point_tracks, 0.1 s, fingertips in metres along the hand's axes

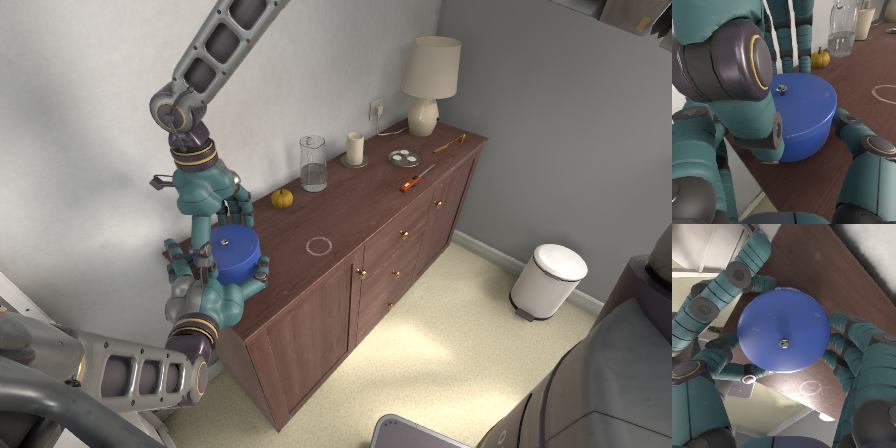R -284 45 813, 0 74 67, 8 -67 74, 161, tips 0 -95 232, 37 86 235, 0 94 234, -37 87 235. L -285 96 822, -8 -45 89, 99 9 14, 156, tips 0 95 232, 37 -134 229, 0 -89 235, -37 -134 229. Camera 661, 0 -75 -67
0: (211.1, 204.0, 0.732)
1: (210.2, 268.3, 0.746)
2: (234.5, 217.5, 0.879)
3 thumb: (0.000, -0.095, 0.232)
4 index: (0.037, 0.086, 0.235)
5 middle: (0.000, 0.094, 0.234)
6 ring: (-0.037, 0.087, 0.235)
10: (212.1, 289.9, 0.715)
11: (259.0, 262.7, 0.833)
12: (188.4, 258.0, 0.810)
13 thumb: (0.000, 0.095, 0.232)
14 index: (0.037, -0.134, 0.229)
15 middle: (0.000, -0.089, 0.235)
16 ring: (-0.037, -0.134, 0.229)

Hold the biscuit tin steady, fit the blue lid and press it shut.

0: (212.5, 208.0, 0.740)
1: (212.8, 269.2, 0.759)
2: (234.7, 222.6, 0.882)
3 thumb: (0.000, -0.065, 0.234)
4 index: (0.037, 0.072, 0.236)
5 middle: (0.000, 0.077, 0.236)
6 ring: (-0.037, 0.073, 0.236)
10: (212.1, 289.9, 0.715)
11: (256.1, 262.6, 0.833)
12: (191.4, 258.2, 0.811)
13 thumb: (0.000, 0.086, 0.234)
14 index: (0.037, -0.142, 0.224)
15 middle: (0.000, -0.074, 0.236)
16 ring: (-0.037, -0.142, 0.224)
